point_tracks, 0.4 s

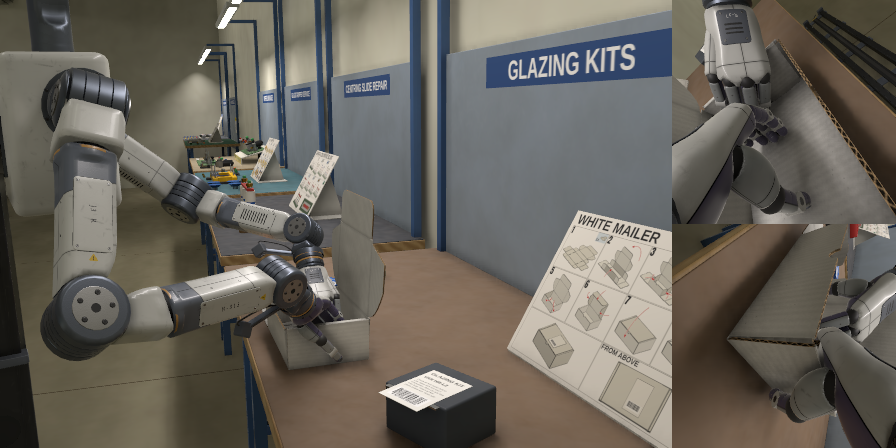R -2 242 1200, 62 76 19, -17 -10 98, 12, tips 15 33 124, 21 60 125, 4 60 125, -13 60 122, -27 62 109. L -48 228 1310, 4 98 18, -27 -16 95, 73, tips 16 0 124, 21 -89 125, 4 -88 125, -12 -92 121, -28 -93 107. Base. Camera 480, -3 -98 -18
0: (293.2, 305.0, 1.177)
1: (335.2, 354.5, 1.184)
2: (332.3, 349.4, 1.216)
3: (0.015, 0.033, 0.124)
4: (0.021, 0.060, 0.125)
5: (0.004, 0.060, 0.125)
6: (-0.013, 0.060, 0.122)
7: (-0.027, 0.062, 0.109)
10: (308.6, 277.2, 1.289)
11: (306.3, 326.7, 1.355)
12: (316.8, 341.5, 1.266)
13: (0.016, 0.000, 0.124)
14: (0.021, -0.089, 0.125)
15: (0.004, -0.088, 0.125)
16: (-0.012, -0.092, 0.121)
17: (-0.028, -0.093, 0.107)
base: (0.000, 0.000, 0.000)

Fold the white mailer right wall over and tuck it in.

0: (294.8, 307.5, 1.180)
1: (336.0, 356.1, 1.192)
2: (334.1, 353.0, 1.212)
3: (0.017, 0.046, 0.120)
4: (0.020, 0.054, 0.123)
5: (0.004, 0.057, 0.124)
6: (-0.013, 0.056, 0.122)
7: (-0.027, 0.058, 0.109)
10: (309.5, 278.0, 1.290)
11: (306.5, 327.2, 1.356)
12: (317.0, 342.3, 1.269)
13: (0.015, -0.003, 0.124)
14: (0.021, -0.091, 0.125)
15: (0.004, -0.090, 0.125)
